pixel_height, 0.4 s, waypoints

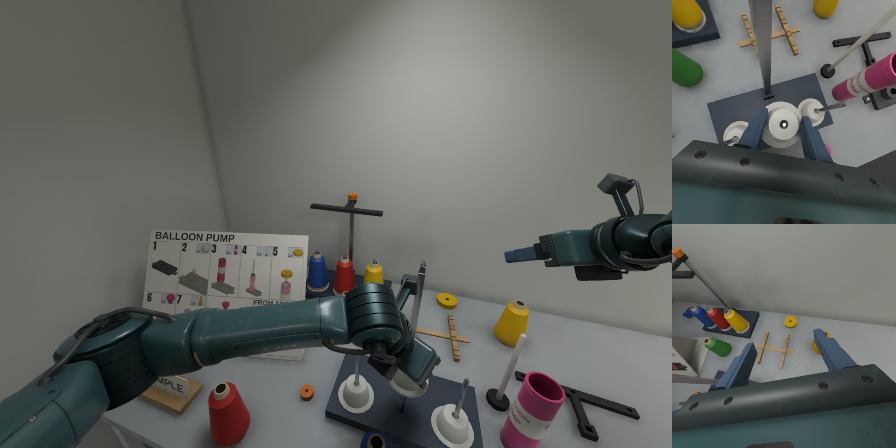R 358 241 397, -7 61 79, 100 0 8, 80. L 127 399 307, 41 84 35, 66 0 -75, 45. Base. Head -5 24. Camera 558, 0 41 91, 100 0 0

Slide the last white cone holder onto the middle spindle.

R535255316 L405388088500500500490 B500500500
